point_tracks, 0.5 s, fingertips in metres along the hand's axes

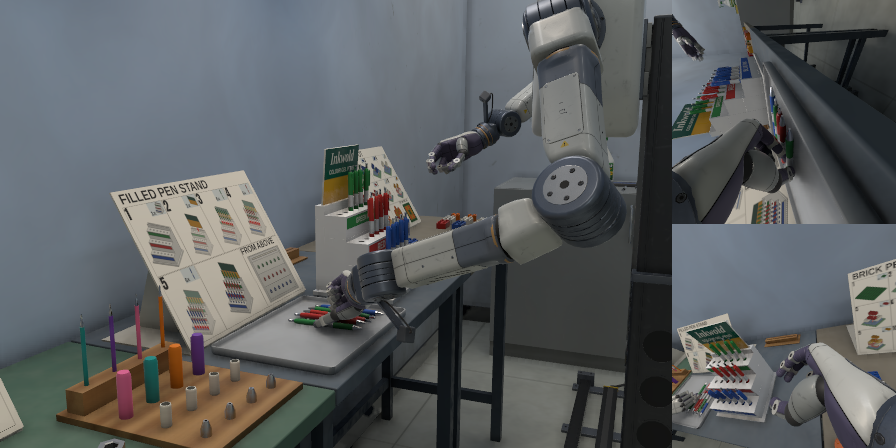R 268 -142 1665, -38 69 -62, -85 0 52, 30, tips 15 24 124, 24 69 126, 7 69 125, -10 40 66, -22 39 60. L -22 178 1224, -74 51 43, -41 16 -90, 0, tips 14 -35 125, 16 -57 126, 7 -44 71, -10 -41 63, -21 -39 57. Base. Camera 1221, -1 -99 -17
0: (455.1, 137.1, 1.739)
1: (451.7, 165.8, 1.652)
2: (432.8, 166.6, 1.678)
3 thumb: (0.015, 0.024, 0.124)
4 index: (0.024, 0.069, 0.126)
5 middle: (0.007, 0.069, 0.125)
6 ring: (-0.010, 0.040, 0.066)
7 little: (-0.022, 0.039, 0.060)
10: (372.9, 289.1, 1.172)
11: (320.5, 321.3, 1.215)
12: (325.2, 318.2, 1.233)
13 thumb: (0.014, -0.035, 0.125)
14 index: (0.016, -0.057, 0.126)
15 middle: (0.007, -0.044, 0.071)
16 ring: (-0.010, -0.041, 0.063)
17 little: (-0.021, -0.039, 0.057)
base: (0.000, 0.000, 0.000)

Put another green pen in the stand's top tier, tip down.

0: (455.0, 137.1, 1.739)
1: (451.7, 165.8, 1.651)
2: (432.6, 166.7, 1.678)
3 thumb: (0.015, 0.023, 0.125)
7 little: (-0.021, 0.039, 0.060)
10: (375.1, 285.5, 1.167)
11: (322.8, 319.2, 1.209)
12: (327.3, 316.0, 1.227)
13 thumb: (0.015, -0.040, 0.123)
14 index: (0.017, -0.050, 0.124)
15 middle: (0.007, -0.044, 0.068)
16 ring: (-0.011, -0.041, 0.061)
17 little: (-0.021, -0.040, 0.055)
